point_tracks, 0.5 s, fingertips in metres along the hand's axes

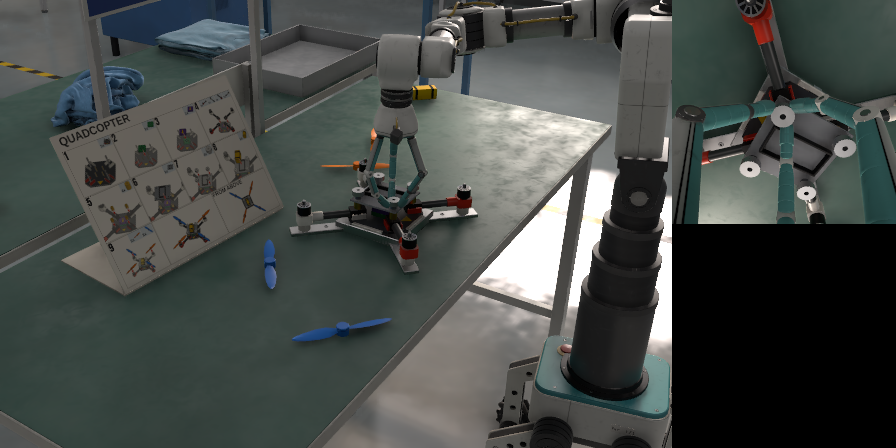R 113 -47 1588, 0 87 49, -84 -26 48, 18, tips 0 -17 198, 14 5 199, -11 10 199. Base. Camera 817, 0 -87 -49
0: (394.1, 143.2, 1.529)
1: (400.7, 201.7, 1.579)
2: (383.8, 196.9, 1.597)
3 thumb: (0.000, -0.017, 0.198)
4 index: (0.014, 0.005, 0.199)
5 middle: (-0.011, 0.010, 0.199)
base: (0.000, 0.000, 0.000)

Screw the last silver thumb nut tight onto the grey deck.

0: (394.7, 143.0, 1.530)
1: (393.3, 201.8, 1.578)
2: (392.3, 196.4, 1.599)
3 thumb: (0.000, -0.005, 0.195)
4 index: (-0.004, -0.001, 0.192)
5 middle: (0.002, -0.003, 0.192)
